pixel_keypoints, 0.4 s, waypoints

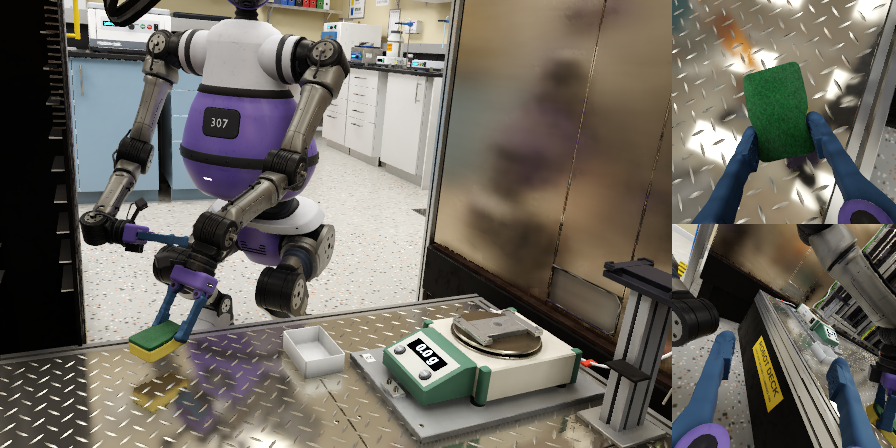R -400 42 1389, 99 15 -3, -2 -6 -100, 100. L -320 204 1074, -37 90 -22, -83 -21 51, 49. Camera 598, 7 -95 -29

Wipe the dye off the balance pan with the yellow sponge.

R295512500 L376507479340587477363599479
